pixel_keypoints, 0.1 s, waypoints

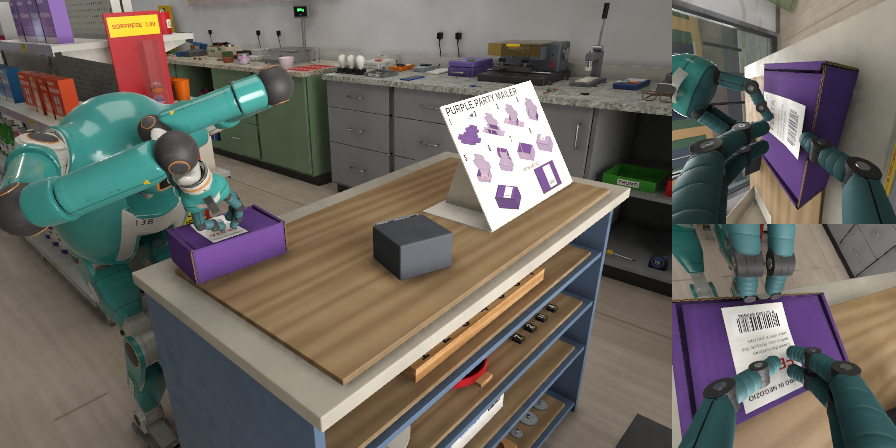R -225 -4 1041, 15 48 86, 84 -53 14, 5, tips 0 -12 145, 12 11 146, -12 10 147. L -289 -40 1094, 56 75 -36, -33 59 74, 32, tips 0 26 146, 12 -24 146, -12 -24 146. Base. Camera 513, -5 -91 -41

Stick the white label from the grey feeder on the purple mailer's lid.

R369454502384509500398496501t500493502i500500500m500500500 L340413499363484502368458497t500501499i500500500m500500500 B500501500
